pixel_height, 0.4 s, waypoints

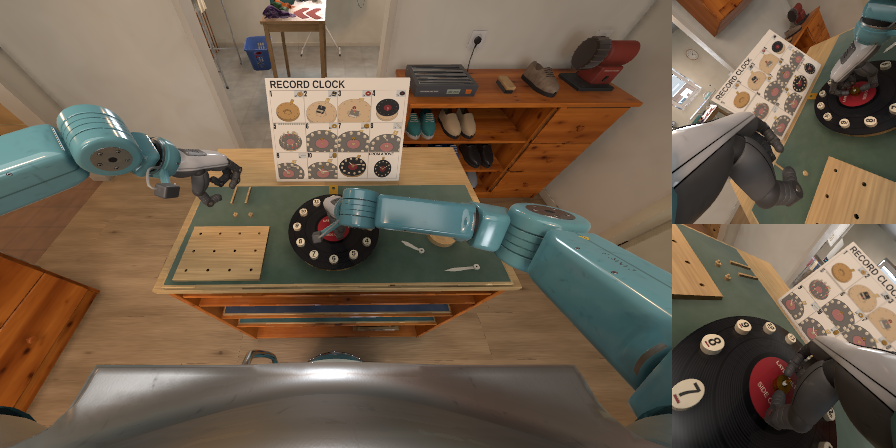R -4 515 351, 1 100 0, -32 0 95, 15, tips 17 26 107, 18 67 108, 7 44 63. L -247 375 345, 0 100 0, -48 0 -87, 15, tips 17 -26 106, 17 -68 108, 6 -44 74. Base. Head 0 55. Camera 551, 0 82 57, 100 0 0

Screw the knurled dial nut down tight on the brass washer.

R333226037499413501501t500500500i499502500m500500506 L226194176500500500501t500500500i500500500m500500500 B500500500 E499500
